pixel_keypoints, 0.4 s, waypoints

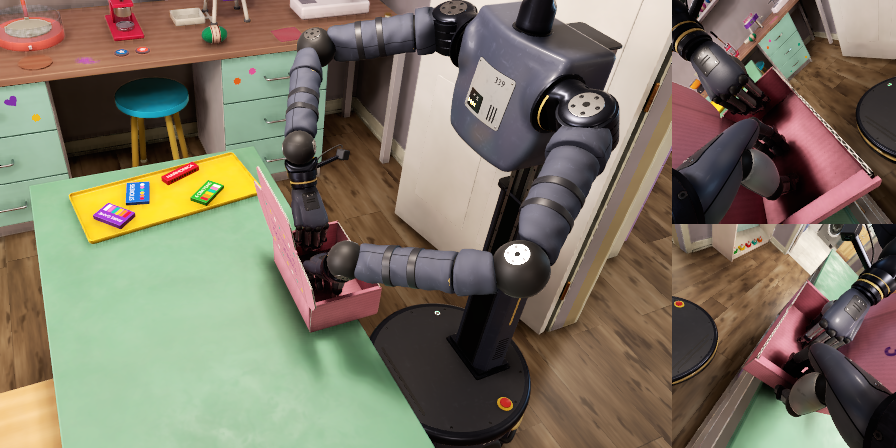R -55 32 1441, -15 63 76, 38 75 -54, 6, tips 16 40 121, 21 60 124, 4 61 123, -13 61 121, -27 61 109. L -16 149 1351, -8 77 64, 33 62 -71, 35, tips 15 -22 124, 20 -72 126, 4 -71 126, -13 -73 121, -27 -74 109. Base. Camera 1853, 7 -76 -64

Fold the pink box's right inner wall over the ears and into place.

R482474503473514506478533502t500491501i501510501m500508501r500509500l500509500 L495546506497622503488592507t500500500i501493501m500500500r500500500l500500500
